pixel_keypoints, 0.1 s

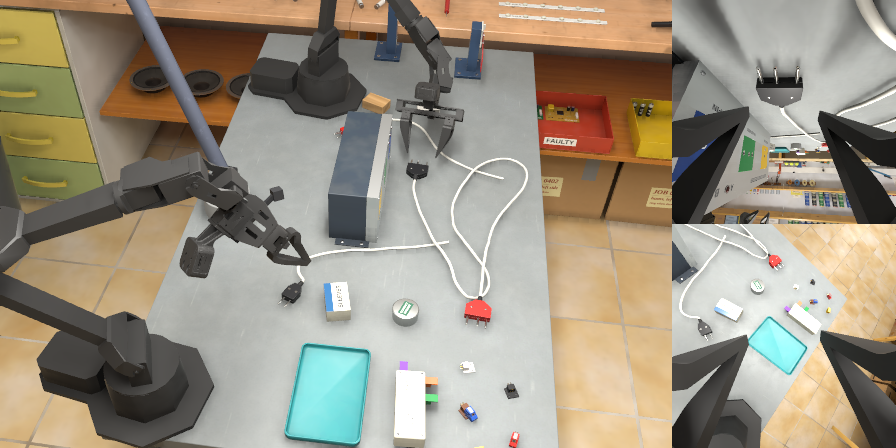R -66 42 1115, 59 54 60, 50 33 -80, 66. L 194 -166 1689, -18 98 7, 95 19 -24, 63. Camera 1107, -1 -72 -69

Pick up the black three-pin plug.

R401475500442526500469557500 L595320504601403504565392504
